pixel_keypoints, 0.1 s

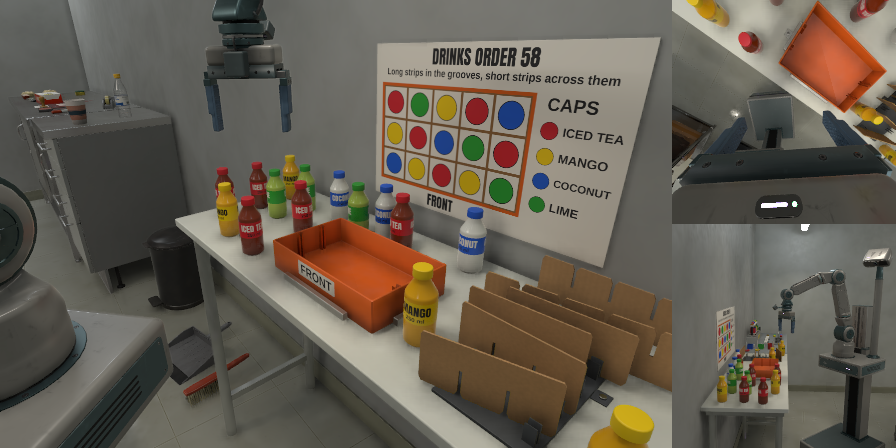R -141 -167 710, 3 92 39, 98 5 -19, 110. Base. Camera 434, -2 -92 -39

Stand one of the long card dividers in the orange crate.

R408234501381349501453350501 B553497436
